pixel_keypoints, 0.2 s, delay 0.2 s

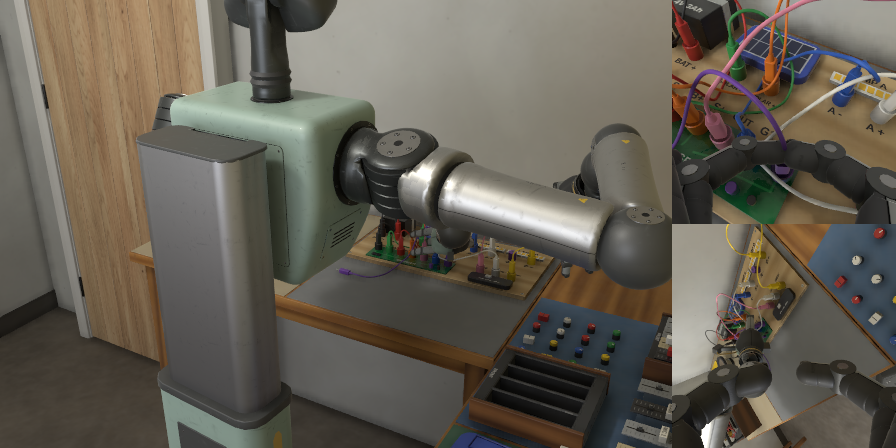R 435 -3 1384, -1 36 93, 16 92 -35, 16, tips 0 -18 129, 23 102 130, 0 16 131, -23 102 129. L 284 52 1812, 10 16 98, 99 3 -11, 0, tips 0 8 127, 23 -88 140, 0 -4 129, -23 -86 141. Base. Camera 849, -3 -91 -40

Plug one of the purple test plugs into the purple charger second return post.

R743459500721485500725507501t500500500i500501499m500500500r500500500 L612534503615542502604542503t500498500i500494495m500503499r500492495 B500500500
